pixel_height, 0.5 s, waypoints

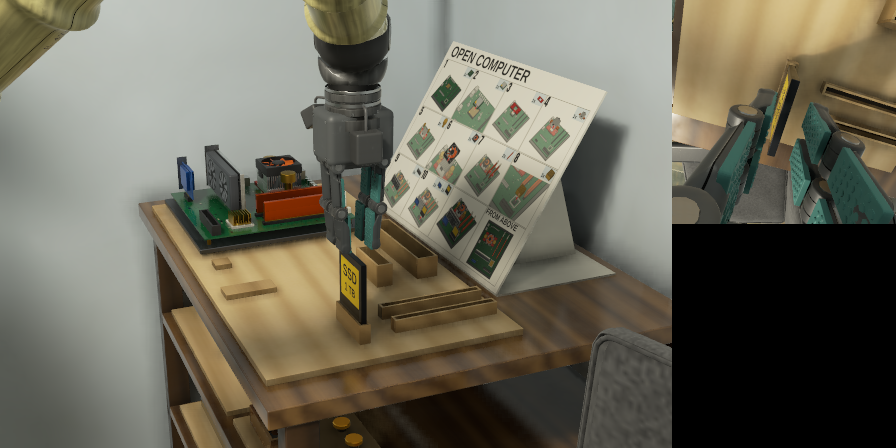R 15 404 1071, -1 100 0, 93 0 37, 23. Camera 544, 0 35 94, 100 1 0

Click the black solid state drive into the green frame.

R352271088500500499500
